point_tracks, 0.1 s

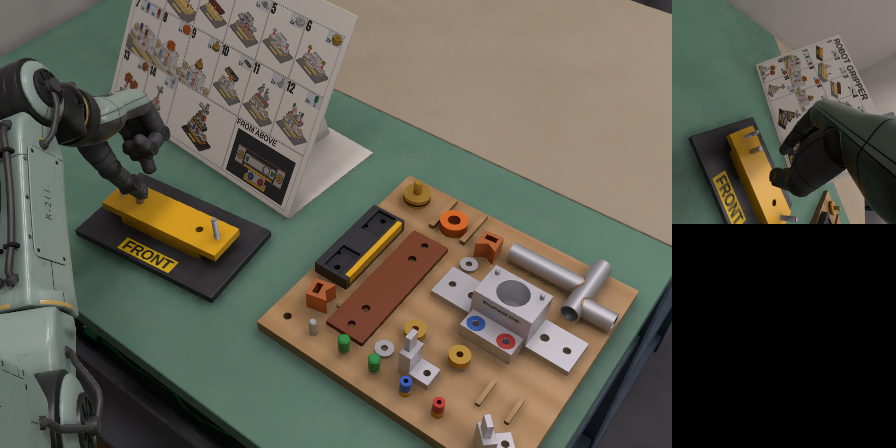R -256 -65 1035, 31 65 69, 9 -75 66, 13, tips 19 34 149, 20 78 150, 8 53 89, -14 48 80. Base. Camera 819, -1 -69 -73
0: (93.4, 105.6, 0.952)
1: (138.3, 182.7, 1.025)
2: (144.5, 165.2, 1.046)
3: (0.019, 0.034, 0.149)
4: (0.020, 0.078, 0.150)
5: (0.008, 0.053, 0.089)
6: (-0.014, 0.048, 0.080)
base: (0.000, 0.000, 0.000)

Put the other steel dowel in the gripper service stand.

0: (119.9, 117.4, 0.921)
1: (166.1, 194.5, 0.995)
2: (169.4, 176.2, 1.017)
3: (0.020, 0.034, 0.149)
5: (0.008, 0.052, 0.089)
6: (-0.014, 0.049, 0.079)
base: (0.000, 0.000, 0.001)
